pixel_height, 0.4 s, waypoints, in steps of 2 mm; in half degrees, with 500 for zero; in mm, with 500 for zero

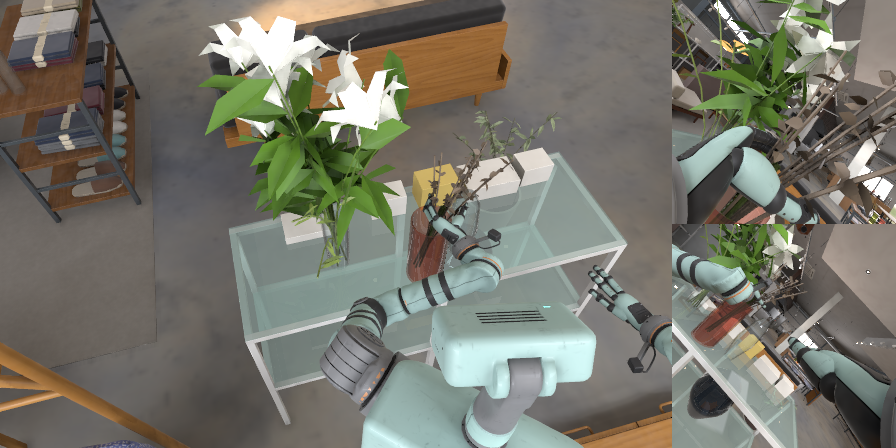R 527 1030 528, -15 88 45, -28 -47 83, 25, tips 47 87 62, 23 121 82, 4 128 86. L 211 965 798, 17 0 98, 97 16 -17, 68, tips 12 6 104, 17 -80 105, 4 -71 105. Camera 2037, -5 79 61, 100 6 0

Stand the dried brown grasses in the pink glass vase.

R603307504500500500501t500500500i500500500m500500500 L444205527500500500485t501485502i499512501m500502500
